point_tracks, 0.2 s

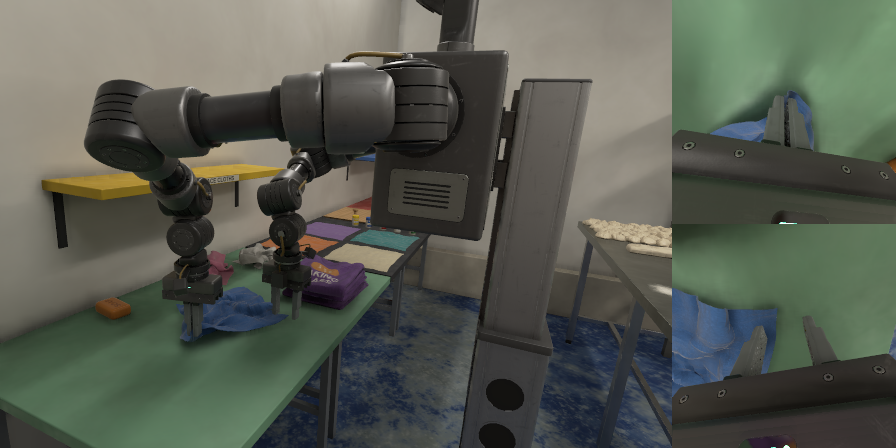R -124 215 958, -6 97 23, 92 14 -37, 44. L -302 225 830, -5 97 23, -99 -8 12, 3. Base. Camera 467, 6 -97 -23
0: (286.2, 264.1, 0.931)
1: (273.6, 307.3, 0.970)
2: (296.2, 313.2, 0.947)
10: (191.6, 275.4, 0.802)
11: (188.4, 327.6, 0.832)
12: (198.4, 328.9, 0.829)
base: (0.000, 0.000, 0.000)

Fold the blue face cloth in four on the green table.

0: (284.1, 264.7, 0.941)
1: (272.2, 306.7, 0.983)
2: (292.0, 313.7, 0.955)
10: (191.7, 275.4, 0.802)
11: (189.0, 327.7, 0.832)
12: (197.9, 328.8, 0.829)
base: (0.000, 0.000, 0.001)
